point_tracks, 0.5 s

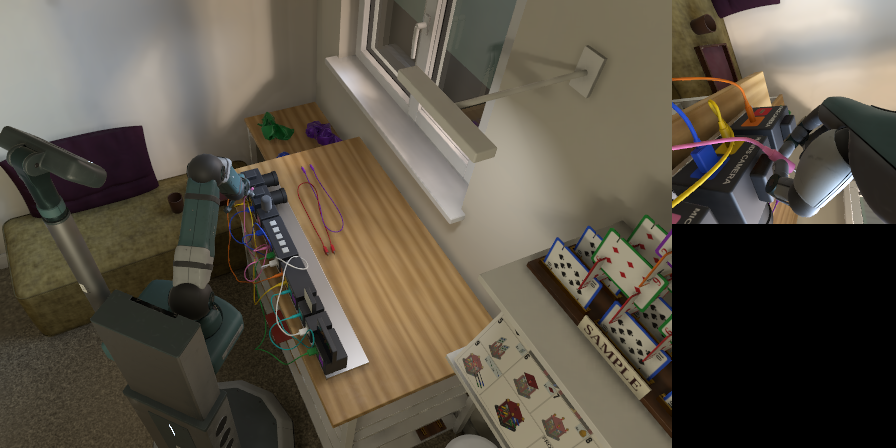R -321 -128 2017, 44 28 85, -51 -70 50, 0, tips 17 35 106, 19 54 108, 7 46 62. Base. Camera 2351, 4 -66 -75
0: (232.0, 178.4, 1.915)
1: (252.1, 191.3, 2.012)
2: (249.9, 187.8, 2.022)
3: (0.017, 0.035, 0.106)
4: (0.019, 0.054, 0.108)
5: (0.007, 0.046, 0.062)
base: (0.000, 0.000, 0.000)

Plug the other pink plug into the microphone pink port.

0: (237.7, 177.5, 1.927)
1: (257.7, 190.6, 2.023)
2: (255.6, 187.0, 2.033)
3: (0.018, 0.042, 0.103)
4: (0.021, 0.044, 0.101)
